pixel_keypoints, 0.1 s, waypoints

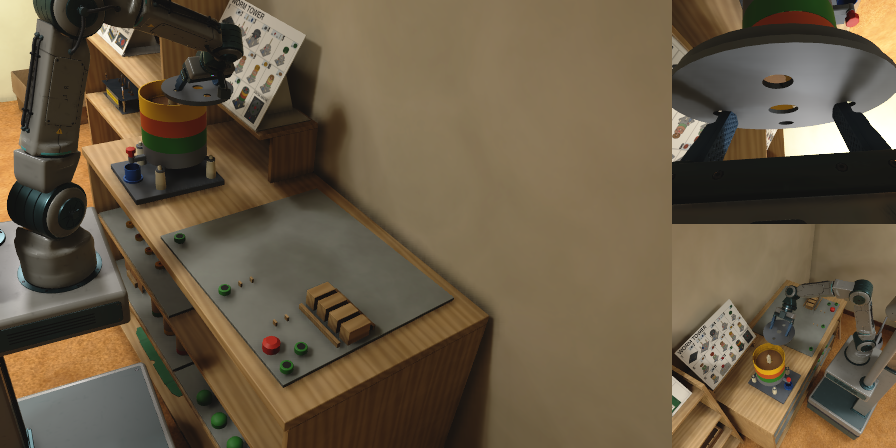R -352 -356 1504, -49 21 85, -81 26 -53, 90. Camera 942, 11 -82 -57

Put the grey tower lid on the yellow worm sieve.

R365236515369265511332273513
